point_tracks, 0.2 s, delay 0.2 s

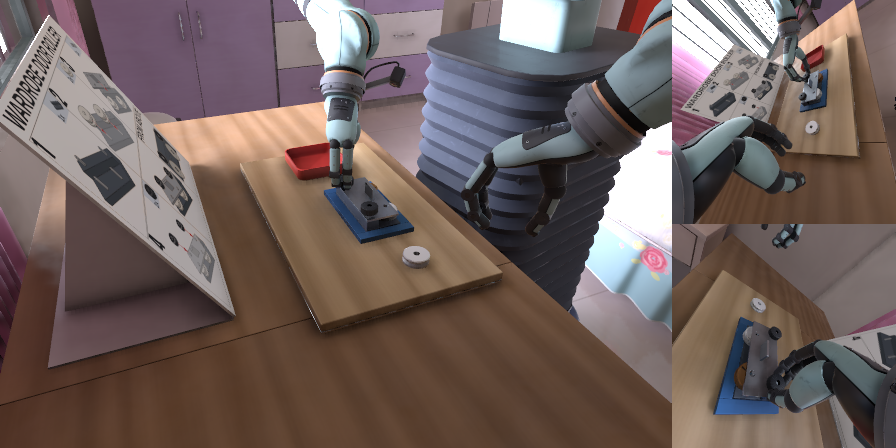R 13 -70 708, 1 82 57, -19 56 -81, 14, tips 12 26 104, 20 55 105, 5 52 105. L 174 -4 477, 0 83 55, 92 22 -33, 33, tips 12 -17 105, 20 -62 105, 5 -62 105. Base. Camera 392, 0 -83 -55
0: (343.8, 98.0, 0.641)
1: (345.5, 170.8, 0.722)
2: (341.4, 181.8, 0.694)
3: (0.012, 0.026, 0.104)
4: (0.020, 0.055, 0.105)
5: (0.005, 0.052, 0.105)
10: (535.8, 102.5, 0.411)
11: (536.0, 224.5, 0.468)
12: (481.3, 213.2, 0.486)
13: (0.012, -0.017, 0.105)
14: (0.020, -0.062, 0.105)
15: (0.005, -0.062, 0.105)
base: (0.000, 0.000, 0.000)

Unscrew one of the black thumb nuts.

0: (344.5, 98.2, 0.639)
1: (341.2, 173.7, 0.714)
2: (346.4, 179.8, 0.699)
3: (0.013, 0.041, 0.099)
4: (0.019, 0.045, 0.102)
5: (0.005, 0.044, 0.102)
10: (537.1, 102.7, 0.410)
11: (537.2, 224.8, 0.468)
12: (482.1, 213.3, 0.486)
13: (0.012, -0.016, 0.105)
14: (0.020, -0.063, 0.105)
15: (0.005, -0.063, 0.105)
